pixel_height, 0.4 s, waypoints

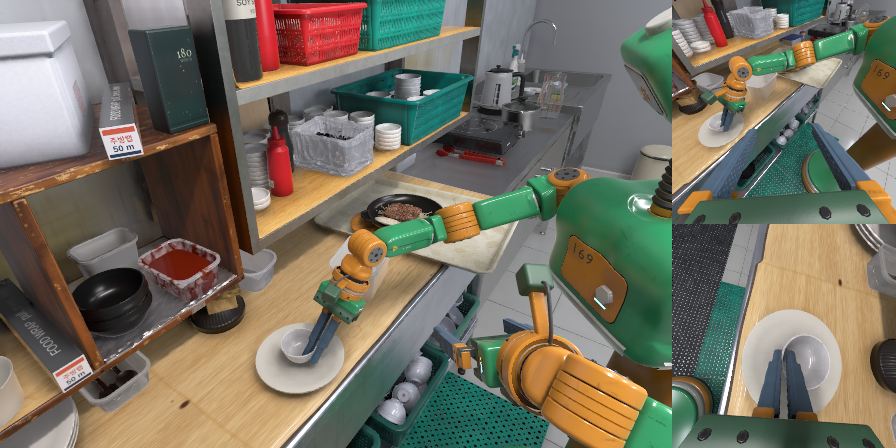R -66 590 527, -46 84 -27, -78 -25 57, 6. L 164 387 377, -4 54 84, 100 -4 7, 80. Camera 623, -2 51 86, 100 4 0

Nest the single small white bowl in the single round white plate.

R311354031499500500524 L475330236500500500500
